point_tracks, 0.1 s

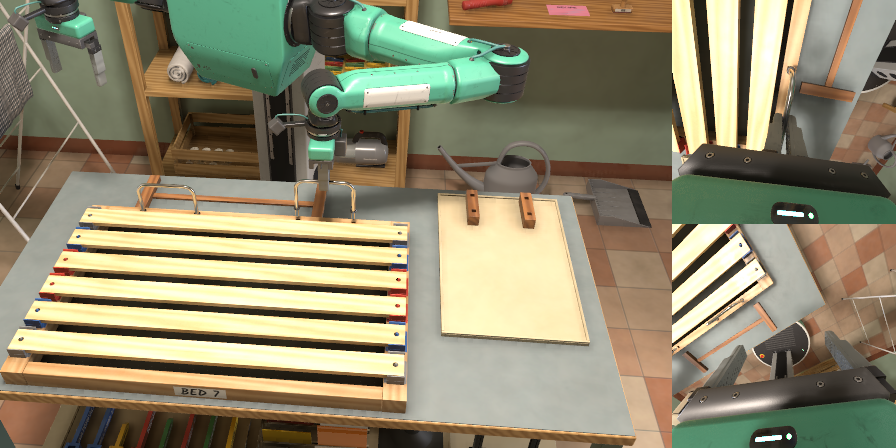R -524 -308 1420, 0 76 66, -89 -30 35, 110. L -24 -85 1433, 1 76 65, 9 -65 75, 7. Base. Camera 1012, 0 -76 -65
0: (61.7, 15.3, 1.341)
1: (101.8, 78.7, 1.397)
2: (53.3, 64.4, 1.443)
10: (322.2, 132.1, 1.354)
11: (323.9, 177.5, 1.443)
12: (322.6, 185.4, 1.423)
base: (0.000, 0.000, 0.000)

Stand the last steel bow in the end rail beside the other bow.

10: (322.5, 134.1, 1.357)
11: (324.0, 180.2, 1.443)
12: (323.0, 186.2, 1.428)
